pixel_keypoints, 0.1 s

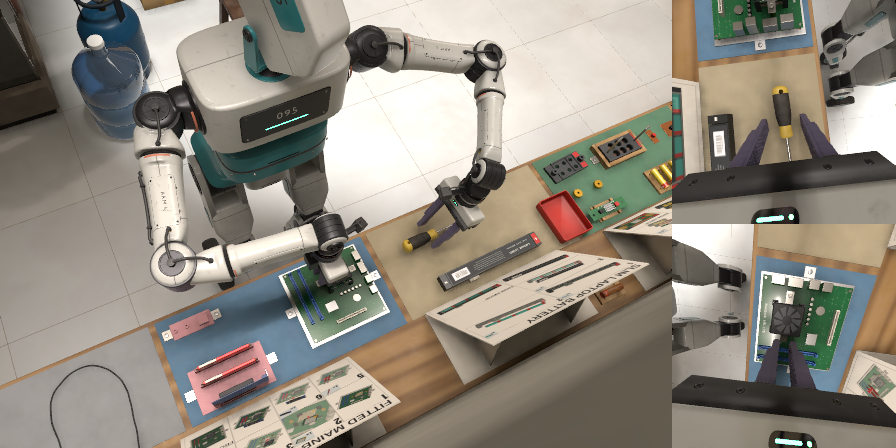R -36 123 1321, -9 42 90, 44 83 -34, 18. L 245 23 1447, -39 52 76, -47 -82 33, 59. Base. Camera 1335, 9 -42 -90

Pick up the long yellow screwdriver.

R488548500 L615479512582497511598534511 B500500500
